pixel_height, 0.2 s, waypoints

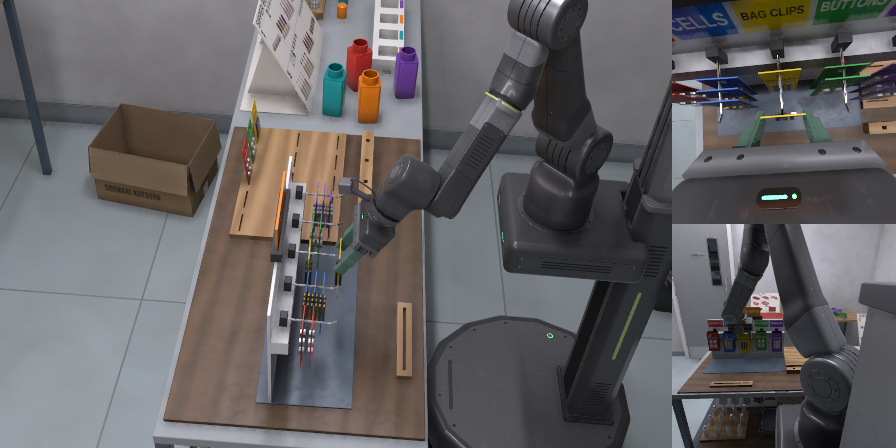R 63 1179 1187, -50 87 2, 5 1 100, 54. Base. Camera 1375, 3 68 73, 100 -4 0

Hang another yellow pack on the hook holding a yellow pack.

R322255193500500500495 B500500500
